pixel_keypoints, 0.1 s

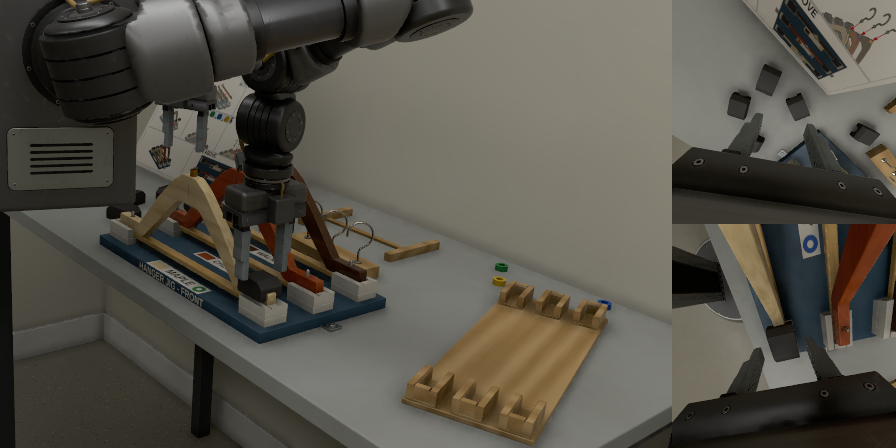R -106 60 1244, -9 95 31, 75 -14 65, 58. L -301 -161 1736, -9 95 31, 95 18 -25, 58. Base. Camera 1359, 9 -95 -30

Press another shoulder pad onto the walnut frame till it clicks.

R436424488407551491454540486 L342299522356391520324381524 B500500500
